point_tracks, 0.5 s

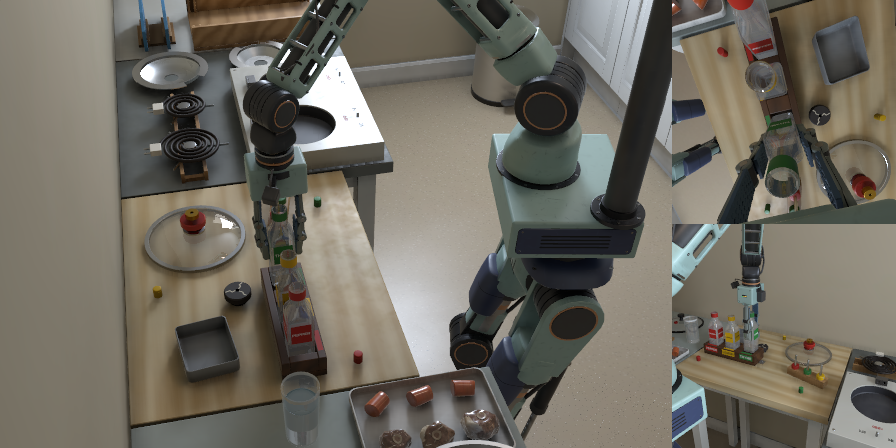R -97 35 1507, 2 78 63, -97 16 -17, 45. Base. Camera 1972, 0 -77 -64
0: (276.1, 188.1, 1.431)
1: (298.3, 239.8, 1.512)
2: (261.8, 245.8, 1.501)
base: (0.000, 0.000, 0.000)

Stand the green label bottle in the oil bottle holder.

0: (276.4, 193.4, 1.439)
1: (295.8, 245.1, 1.519)
2: (264.9, 250.2, 1.510)
